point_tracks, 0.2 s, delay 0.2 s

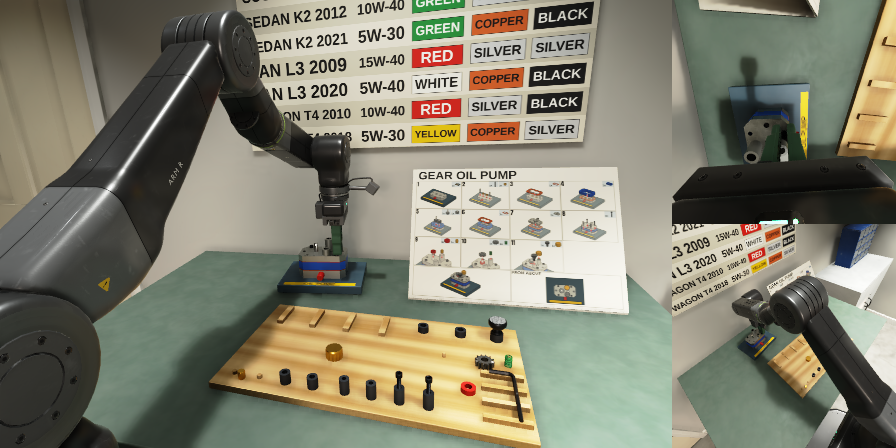R 4 57 916, 5 96 29, -11 29 -95, 9. Base. Camera 410, -5 -96 -28
0: (334.1, 197.6, 0.882)
1: (337.4, 245.1, 0.930)
2: (336.1, 249.4, 0.903)
base: (0.000, 0.000, 0.000)

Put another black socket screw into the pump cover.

0: (332.4, 198.6, 0.877)
1: (339.0, 247.6, 0.916)
2: (331.4, 249.4, 0.907)
